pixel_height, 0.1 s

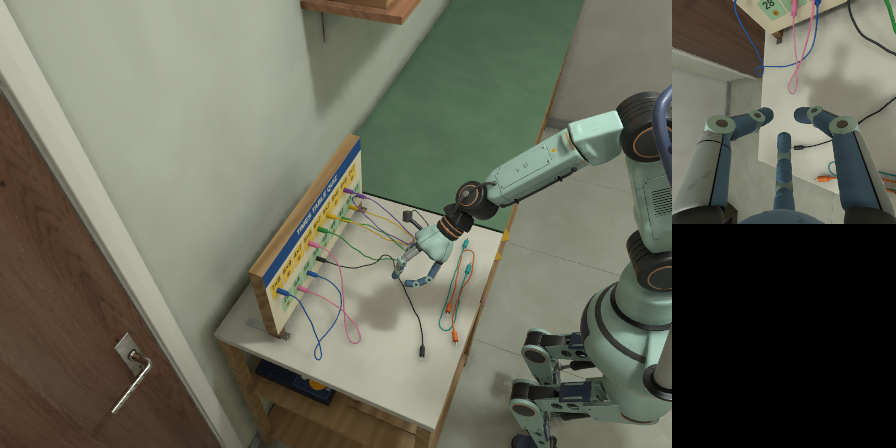R 100 1001 748, -66 71 -25, 61 70 38, 28, tips 0 -22 147, 19 11 147, -19 11 146. Base. Camera 1198, -4 73 68, 100 6 0

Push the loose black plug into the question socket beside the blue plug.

R407281190500481499500t500500500i500500500m500500500
